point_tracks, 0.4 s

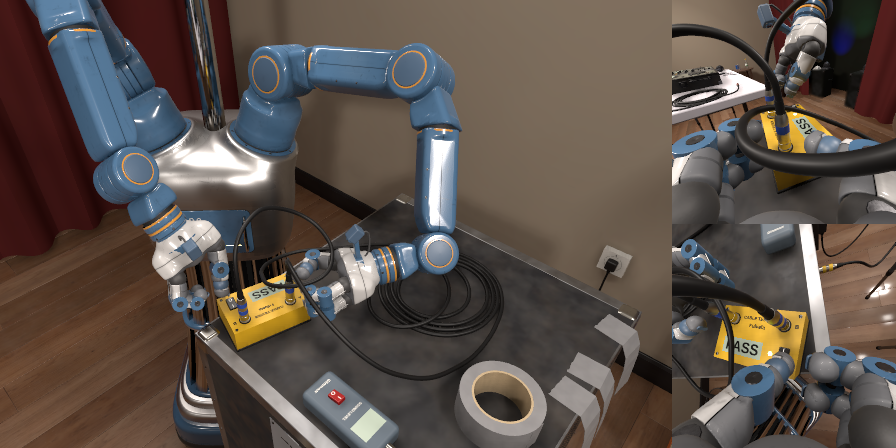R -187 101 796, 53 78 33, -74 62 -27, 7, tips 0 -2 115, 15 28 95, -15 28 95. L -48 99 816, -97 23 -12, -23 -57 79, 34, tips 0 29 108, 15 -27 109, -15 -27 109. Camera 656, 0 -79 -62
0: (168.6, 227.7, 0.757)
1: (223.8, 281.0, 0.800)
2: (210.1, 292.1, 0.793)
3: (0.000, -0.002, 0.115)
4: (0.015, 0.028, 0.095)
5: (-0.015, 0.028, 0.095)
10: (376.2, 266.3, 0.831)
11: (302.6, 273.1, 0.838)
12: (308.7, 295.2, 0.795)
13: (0.000, 0.029, 0.108)
14: (0.015, -0.027, 0.109)
15: (-0.015, -0.027, 0.109)

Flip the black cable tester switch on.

0: (123.3, 196.1, 0.725)
1: (183.1, 253.5, 0.769)
2: (168.9, 264.5, 0.762)
3: (0.000, -0.001, 0.115)
4: (0.015, 0.027, 0.096)
5: (-0.015, 0.027, 0.096)
10: (417.2, 237.1, 0.813)
11: (345.4, 256.5, 0.839)
12: (353.6, 277.9, 0.796)
13: (0.000, 0.029, 0.107)
15: (-0.015, -0.028, 0.109)
